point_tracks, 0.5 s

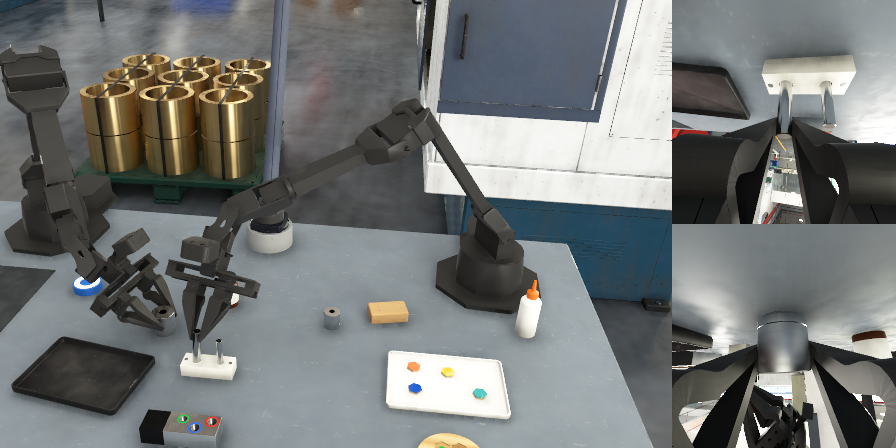R -299 164 1135, 76 64 3, 34 -44 83, 39. L -221 174 1027, -25 94 -22, 96 21 -20, 12. Camera 724, 3 -88 -48
0: (111.3, 272.6, 1.131)
1: (154.8, 326.2, 1.110)
2: (173.6, 307.3, 1.159)
10: (217.7, 260.4, 1.053)
11: (204.8, 335.1, 1.024)
12: (186.4, 330.2, 1.030)

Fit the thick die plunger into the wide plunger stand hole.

0: (111.3, 272.5, 1.131)
1: (156.3, 324.5, 1.115)
2: (171.9, 308.8, 1.155)
10: (210.0, 266.2, 1.051)
11: (199.1, 341.2, 1.027)
12: (186.4, 338.6, 1.032)
